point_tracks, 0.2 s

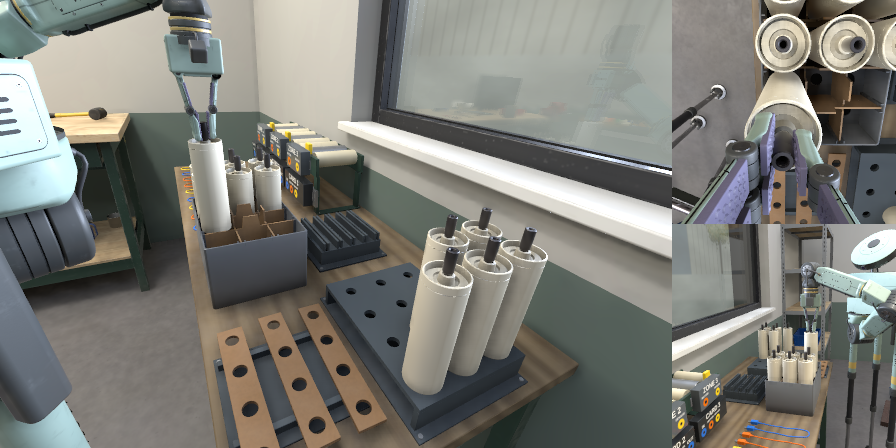R -246 -177 587, -5 89 45, 89 -16 42, 13. Base. Camera 403, 5 -90 -44
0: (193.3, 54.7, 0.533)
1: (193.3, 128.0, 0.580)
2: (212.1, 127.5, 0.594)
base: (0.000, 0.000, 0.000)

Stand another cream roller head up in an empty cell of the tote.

0: (194.8, 64.8, 0.540)
1: (198.3, 136.4, 0.589)
2: (209.7, 135.9, 0.598)
